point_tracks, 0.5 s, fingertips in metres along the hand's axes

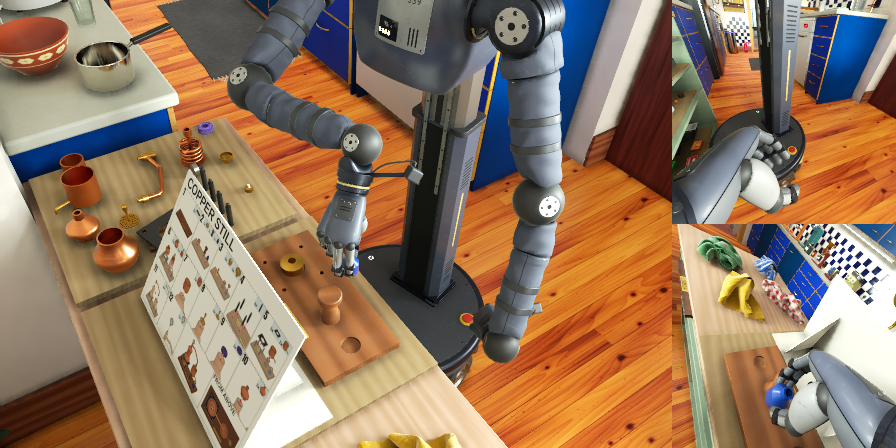R 25 72 1100, 0 72 70, -33 66 -68, 27, tips 15 24 124, 24 66 125, 6 66 125, -10 42 56, -22 42 51. L 407 247 1429, 55 36 75, 48 60 -64, 37, tips 15 -21 124, 21 -72 126, 4 -73 125, -13 -73 121, -28 -75 109. Base. Camera 1758, 0 -72 -70
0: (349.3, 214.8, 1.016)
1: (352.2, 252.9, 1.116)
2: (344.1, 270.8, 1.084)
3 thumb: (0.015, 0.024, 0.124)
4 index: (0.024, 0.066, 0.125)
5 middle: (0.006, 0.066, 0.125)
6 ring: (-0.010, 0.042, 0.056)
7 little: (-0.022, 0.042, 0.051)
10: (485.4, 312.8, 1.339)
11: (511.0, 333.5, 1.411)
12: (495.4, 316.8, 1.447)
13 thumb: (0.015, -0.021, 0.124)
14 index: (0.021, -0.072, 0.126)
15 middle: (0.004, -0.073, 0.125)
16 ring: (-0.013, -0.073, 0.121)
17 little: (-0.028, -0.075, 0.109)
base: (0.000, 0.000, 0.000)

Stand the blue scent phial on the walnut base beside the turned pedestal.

0: (361.0, 271.9, 0.987)
1: (360.6, 309.0, 1.082)
2: (357.6, 323.2, 1.058)
3 thumb: (0.016, 0.038, 0.121)
4 index: (0.023, 0.059, 0.123)
5 middle: (0.006, 0.059, 0.122)
6 ring: (-0.011, 0.043, 0.056)
7 little: (-0.021, 0.041, 0.051)
10: (485.3, 312.7, 1.339)
11: (511.0, 333.5, 1.411)
12: (495.3, 316.7, 1.447)
13 thumb: (0.015, -0.020, 0.124)
14 index: (0.021, -0.073, 0.125)
